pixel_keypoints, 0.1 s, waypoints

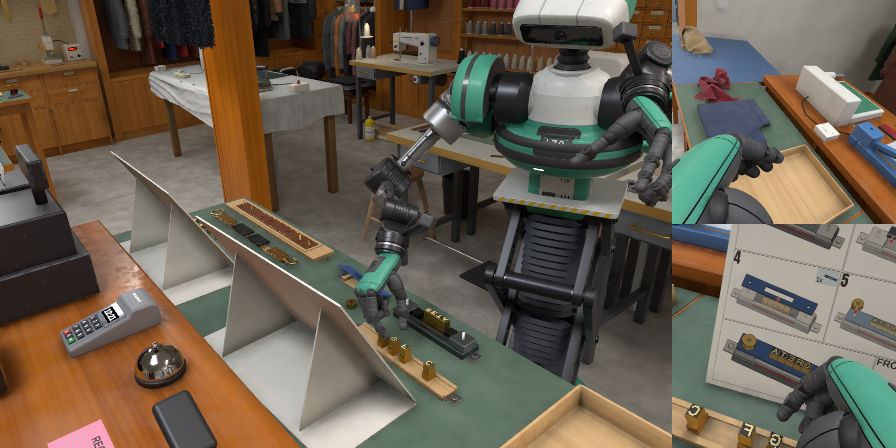R 106 191 999, 31 95 2, -82 28 -51, 14, tips 14 26 125, 15 68 125, 6 43 73, -9 40 66, -22 40 59. L 385 -72 764, -69 72 3, -39 -40 83, 96, tips 15 12 123, 21 -106 124, 4 -106 125, -13 -107 122, -28 -104 102. Camera 1499, -5 -91 -42

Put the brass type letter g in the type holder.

R536576508562662507548672508t500500500i500500500m500500500r500500500l500500500 L830330500739403500805444501
